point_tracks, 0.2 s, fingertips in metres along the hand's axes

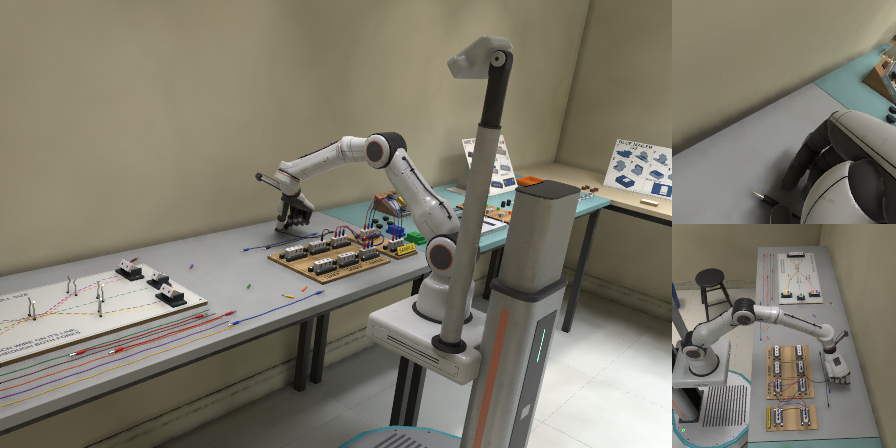R -190 26 2385, -27 89 36, 39 -24 89, 6, tips 24 47 155, 25 87 157, 9 61 105, -14 57 94, -30 55 84. Base. Camera 785, 12 -94 -31
0: (290.8, 200.4, 2.342)
1: (281.2, 231.2, 2.374)
2: (284.5, 229.4, 2.397)
3 thumb: (0.024, 0.047, 0.155)
4 index: (0.025, 0.087, 0.157)
5 middle: (0.009, 0.061, 0.105)
6 ring: (-0.014, 0.057, 0.094)
7 little: (-0.030, 0.055, 0.084)
base: (0.000, 0.000, 0.000)

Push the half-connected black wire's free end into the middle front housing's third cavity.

0: (289.6, 203.0, 2.346)
1: (279.9, 233.7, 2.378)
2: (283.3, 231.8, 2.401)
5 middle: (0.009, 0.062, 0.105)
7 little: (-0.030, 0.055, 0.085)
